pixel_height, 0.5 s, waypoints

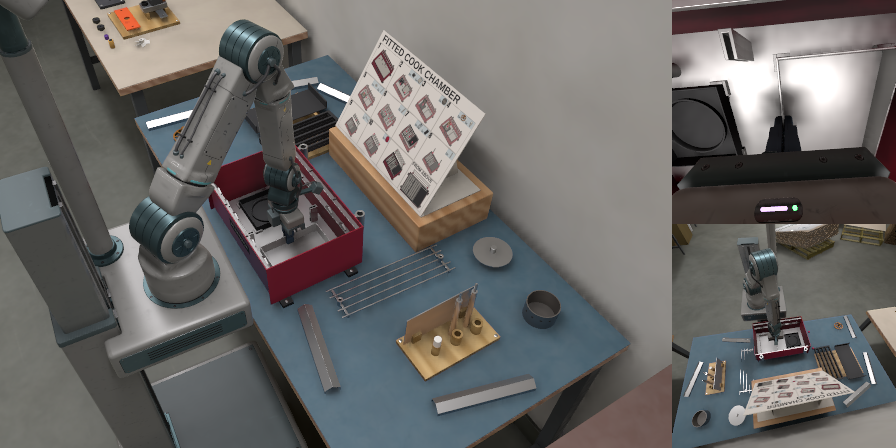R -128 1220 1072, 1 100 0, 51 -1 -86, 1. Base. Camera 1252, 0 74 68, 100 0 0

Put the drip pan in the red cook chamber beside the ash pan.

R288237031500500500517
